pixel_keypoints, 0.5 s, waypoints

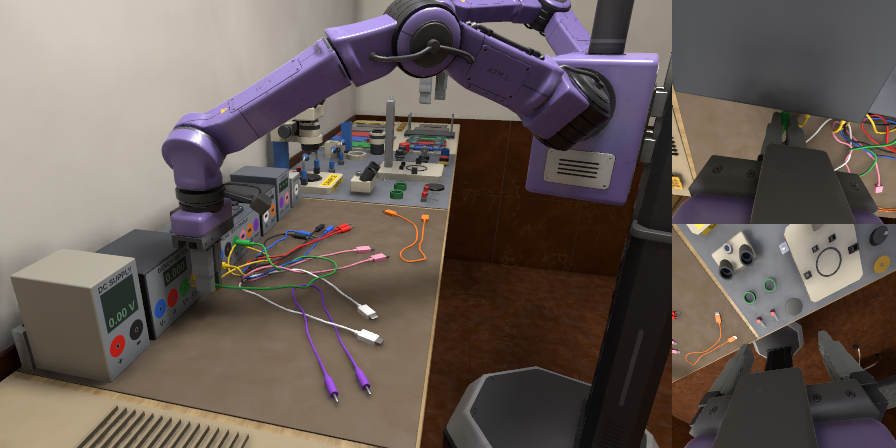R 258 -337 1259, 0 93 37, 54 -31 78, 94. L -197 87 731, -2 93 37, 26 -35 90, 10. Base. Camera 412, 0 -93 -37

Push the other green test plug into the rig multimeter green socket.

R599238500 L368486508377588501370598514 B500500500
